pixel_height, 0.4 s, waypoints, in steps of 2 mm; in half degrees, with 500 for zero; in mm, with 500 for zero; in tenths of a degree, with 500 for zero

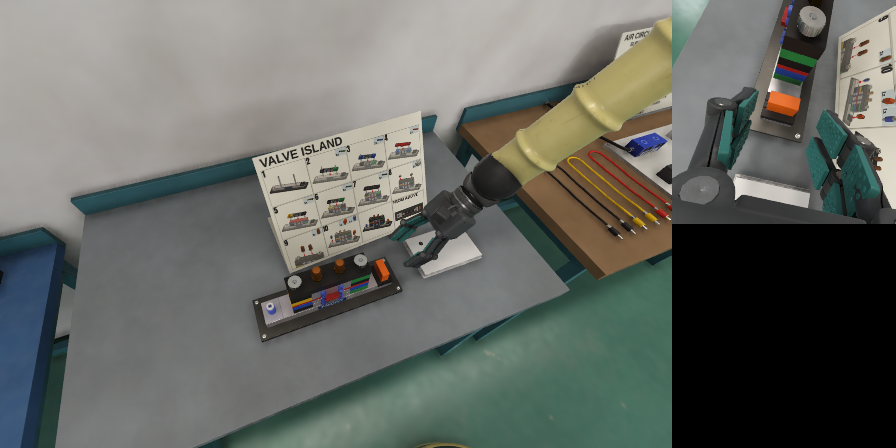R 169 580 345, -59 78 -21, -35 -1 94, 60. Base. Camera 1544, 1 82 58, 100 -2 0

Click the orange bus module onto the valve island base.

R415231514500500499500 B500500500
